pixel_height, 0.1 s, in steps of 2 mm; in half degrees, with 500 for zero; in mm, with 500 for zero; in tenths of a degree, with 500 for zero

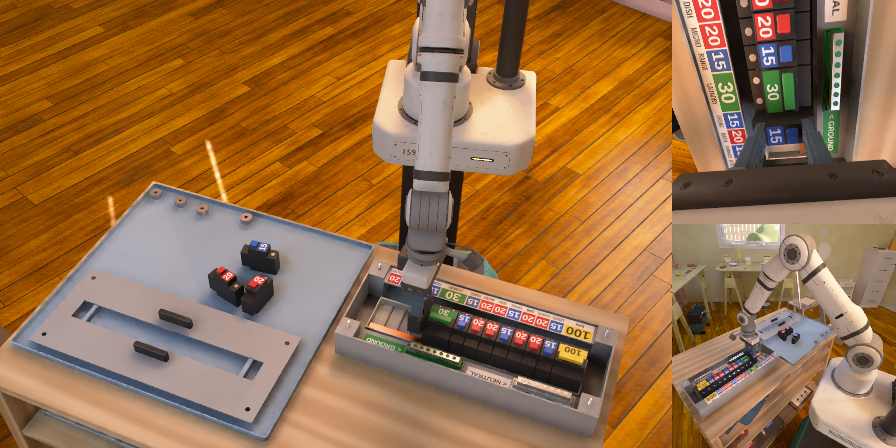R 137 1104 981, 0 100 0, -40 1 -92, 39. Base. Camera 2003, -1 68 73, 100 2 0

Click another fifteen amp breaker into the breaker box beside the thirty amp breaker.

R421300449500500500491 B500500500
